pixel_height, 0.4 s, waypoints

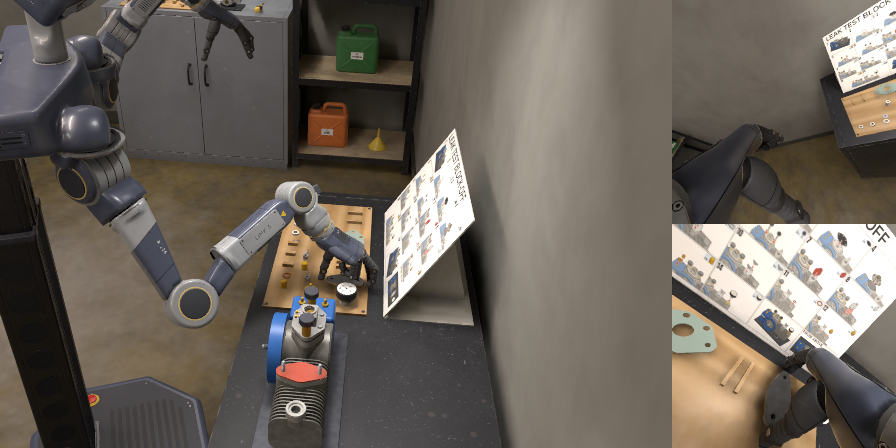R 59 867 1113, 0 100 0, 99 0 -11, 94, tips 15 -8 124, 24 101 125, 6 101 125, -10 40 66, -22 40 59. L -259 528 1594, 0 100 0, -95 0 -32, 96, tips 15 12 123, 21 -106 124, 4 -106 125, -13 -107 122, -28 -104 102. Base. Camera 887, 2 55 84, 100 -4 0

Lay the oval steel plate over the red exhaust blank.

R345277019500499500492t500506500i500494500m500495500r500500500l500500500 L227054359500500500500 B500500500
